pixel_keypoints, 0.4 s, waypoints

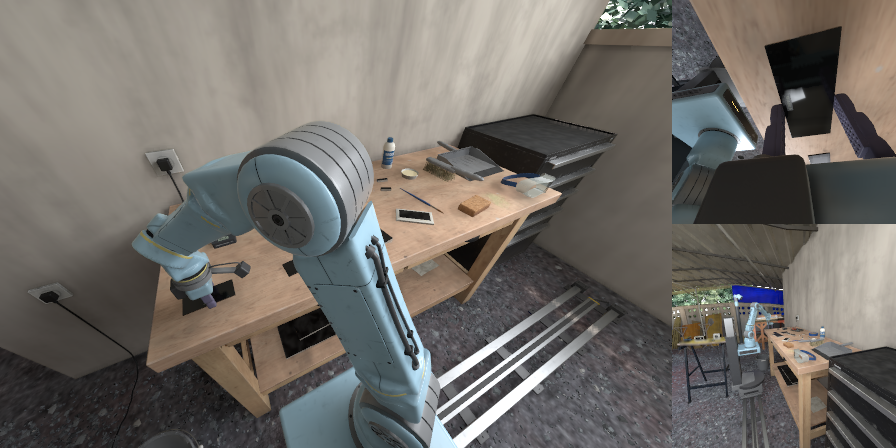R -287 177 513, -1 76 64, -47 -57 67, 49. Base. Head -26 40. Camera 514, 0 -76 -65

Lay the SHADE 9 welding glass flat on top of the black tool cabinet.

R363496435382576445387544446
